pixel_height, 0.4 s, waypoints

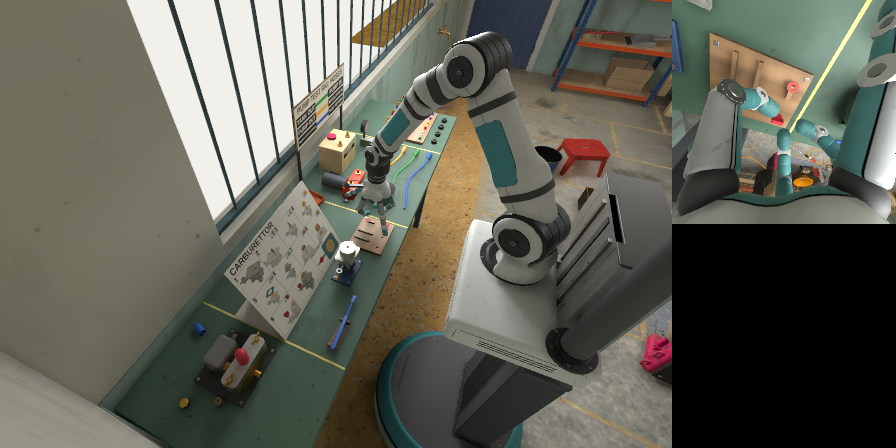R 122 855 859, 0 100 -1, 85 0 53, 28, tips 0 -22 133, 113 -37 129, 13 18 133, -13 17 132, -113 -37 129. Base. Camera 935, -1 73 68, 100 1 0

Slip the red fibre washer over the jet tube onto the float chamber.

R374210071500502500499t500500500i500500500m500500500r500500500l500500500 B500500500
